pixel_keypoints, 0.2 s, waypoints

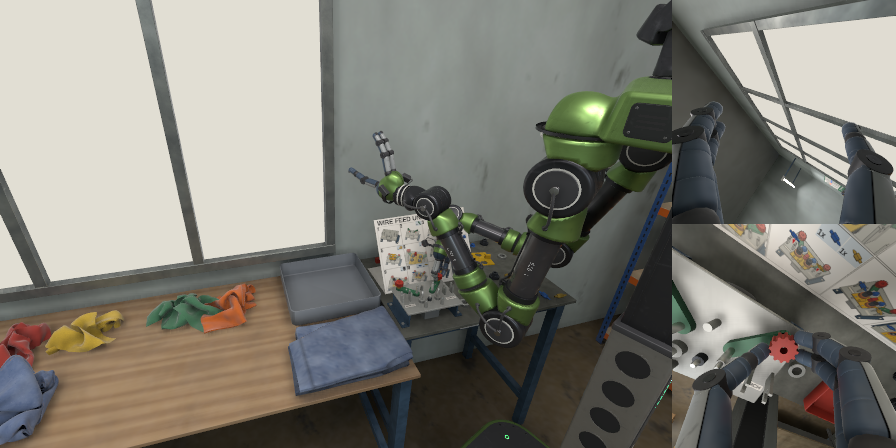R 397 196 1407, 1 88 47, 59 -38 71, 26, tips 0 -24 146, 12 20 146, -12 19 147. L 83 -193 1023, -59 -79 19, -45 52 73, 126, tips 0 75 145, 12 -74 147, -12 -74 147. Base. Camera 924, -1 -89 -45

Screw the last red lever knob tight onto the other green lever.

R605533501599576503602570496t500505499i500498500m500498500 L554445500516420500542370500i500500500m500500500 B500500500
